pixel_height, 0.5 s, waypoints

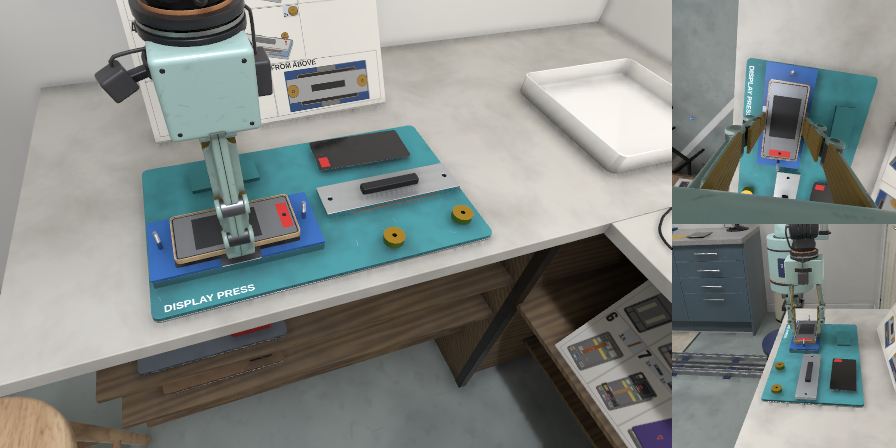R -112 403 371, 1 100 0, -33 0 94, 73. Base. Camera 461, 3 74 67, 100 -5 0

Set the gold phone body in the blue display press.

R231220048500502500490 B500501500
